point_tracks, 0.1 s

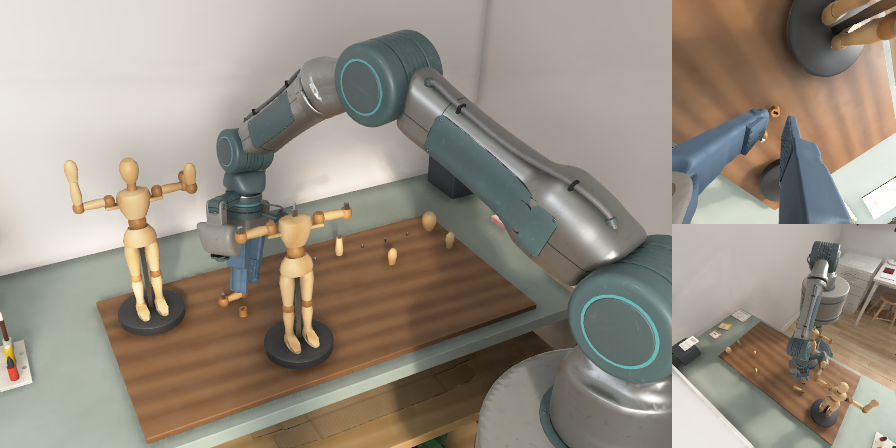R -171 108 1307, -7 94 33, -38 28 -88, 21. Camera 844, 0 -86 -51
0: (241.8, 220.3, 1.267)
1: (245.3, 279.4, 1.325)
2: (234.1, 287.5, 1.289)

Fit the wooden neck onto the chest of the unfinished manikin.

0: (241.5, 229.1, 1.273)
1: (244.3, 287.4, 1.331)
2: (232.9, 295.6, 1.295)
